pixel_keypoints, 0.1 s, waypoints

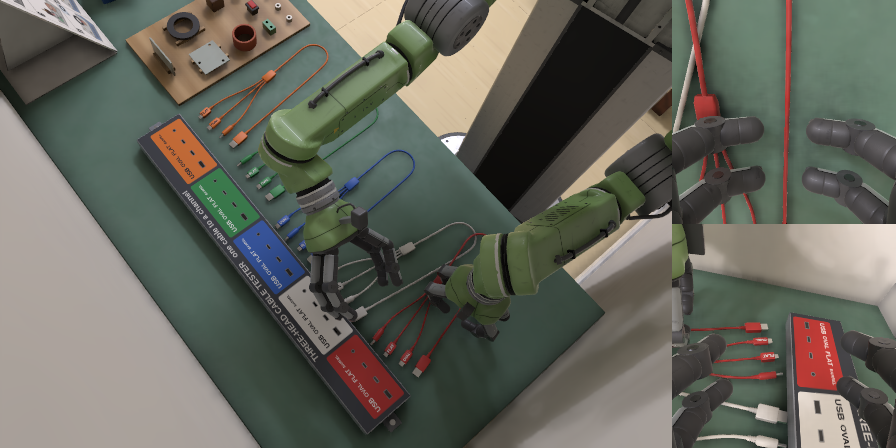R 46 106 900, 44 88 18, -73 46 -50, 79, tips 18 -47 147, 18 47 147, -18 47 147, -18 -47 147. L 205 141 995, -6 36 93, 79 59 -18, 25, tips 18 21 131, 18 -20 130, -18 -20 130, -18 20 130. Base. Camera 980, 6 -36 -93

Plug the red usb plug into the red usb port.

R494497501553577501505631498t500499500i500500500m500500500r500500500 L639602518629638516610618515t500497499i500506498m500505498r500494498 B500499500
